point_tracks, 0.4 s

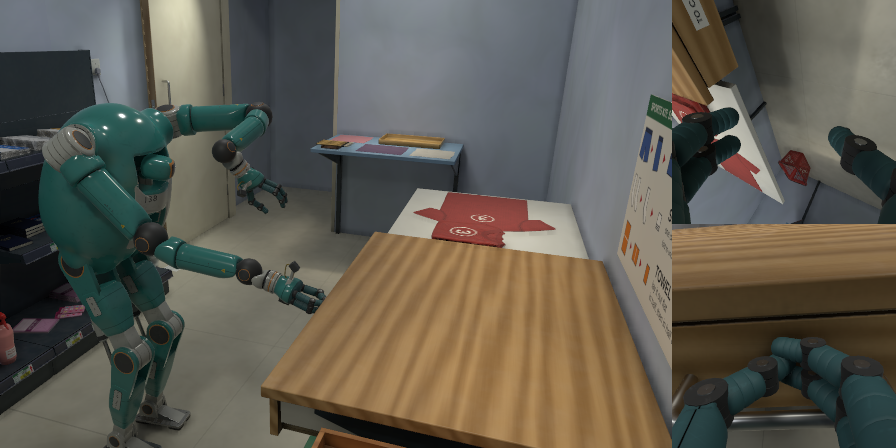R -20 214 1427, 92 36 -17, -29 32 -90, 0, tips 0 0 142, 12 -1 141, -12 1 145. L -200 -59 1739, 59 68 43, -76 29 58, 66, tips 0 42 145, 12 -41 147, -12 -41 147. Base. Camera 1476, 3 -94 -33
0: (286.1, 286.9, 1.447)
1: (328.4, 302.7, 1.436)
2: (326.1, 306.2, 1.418)
3: (0.000, 0.000, 0.142)
4: (0.012, -0.001, 0.141)
5: (-0.012, 0.001, 0.145)
10: (247.9, 177.6, 1.687)
11: (263.3, 208.6, 1.764)
12: (282.0, 200.4, 1.714)
13: (0.000, 0.042, 0.145)
14: (0.012, -0.041, 0.147)
15: (-0.012, -0.041, 0.147)
base: (0.000, 0.000, 0.000)

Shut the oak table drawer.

0: (281.5, 284.3, 1.452)
1: (326.7, 295.6, 1.467)
2: (317.9, 308.4, 1.399)
3: (0.000, -0.046, 0.149)
4: (0.012, 0.042, 0.149)
5: (-0.012, 0.044, 0.150)
10: (249.0, 178.1, 1.687)
11: (260.3, 210.9, 1.775)
12: (287.2, 199.2, 1.704)
13: (0.000, 0.061, 0.146)
14: (0.012, -0.061, 0.147)
15: (-0.012, -0.061, 0.147)
base: (0.001, 0.000, 0.002)
